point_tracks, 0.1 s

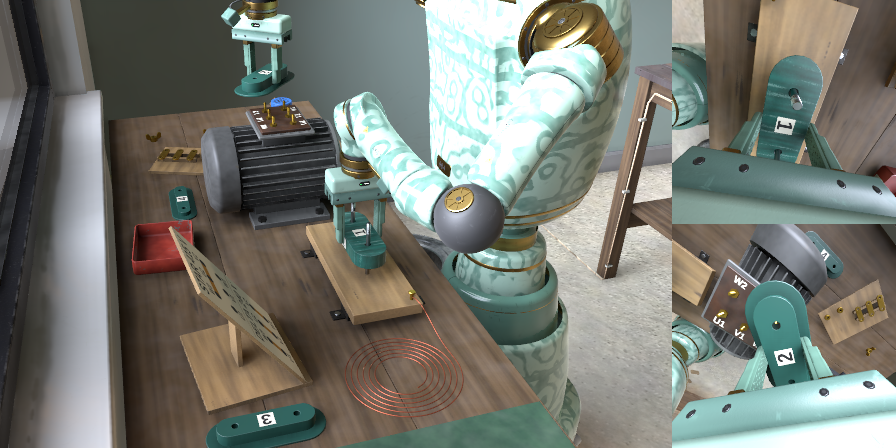R -146 -303 1441, 0 87 50, -92 -20 34, 46. L 40 15 1239, 0 87 50, -96 14 -25, 58. Base. Camera 716, 0 -87 -49
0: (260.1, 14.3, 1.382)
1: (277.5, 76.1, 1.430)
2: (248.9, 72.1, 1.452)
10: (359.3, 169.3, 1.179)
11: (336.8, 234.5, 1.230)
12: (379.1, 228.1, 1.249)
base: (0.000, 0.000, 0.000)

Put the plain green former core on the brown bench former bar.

0: (260.1, 14.1, 1.381)
1: (275.3, 75.6, 1.431)
2: (251.1, 72.2, 1.450)
10: (359.5, 182.4, 1.192)
11: (339.9, 246.0, 1.243)
12: (376.2, 240.5, 1.260)
